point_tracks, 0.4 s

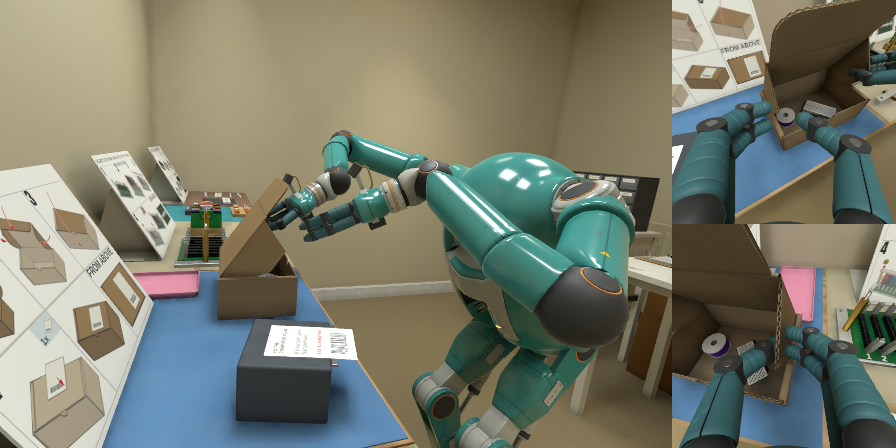R -178 13 865, -77 53 -35, -51 -20 83, 0, tips 0 -8 145, 12 8 145, -12 7 146. L -44 10 683, -91 37 17, 14 -10 98, 27, tips 0 23 145, 12 -21 146, -12 -22 147. Base. Camera 325, 7 -98 -20
0: (300.8, 202.5, 0.907)
1: (261.6, 229.2, 0.857)
2: (258.7, 227.4, 0.874)
3: (0.000, -0.008, 0.145)
4: (0.012, 0.008, 0.145)
5: (-0.012, 0.007, 0.146)
10: (371.0, 204.2, 0.663)
11: (314.0, 227.0, 0.706)
12: (308.7, 229.7, 0.660)
13: (0.000, 0.023, 0.145)
14: (0.012, -0.021, 0.146)
15: (-0.012, -0.022, 0.147)
base: (0.000, 0.000, 0.000)

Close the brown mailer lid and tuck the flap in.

0: (300.2, 203.1, 0.906)
1: (261.0, 230.2, 0.856)
2: (258.1, 228.3, 0.873)
3: (0.000, 0.004, 0.140)
4: (0.012, -0.003, 0.140)
5: (-0.012, 0.002, 0.144)
10: (386.2, 183.3, 0.658)
11: (331.9, 205.3, 0.720)
12: (322.2, 202.3, 0.676)
14: (0.012, -0.022, 0.146)
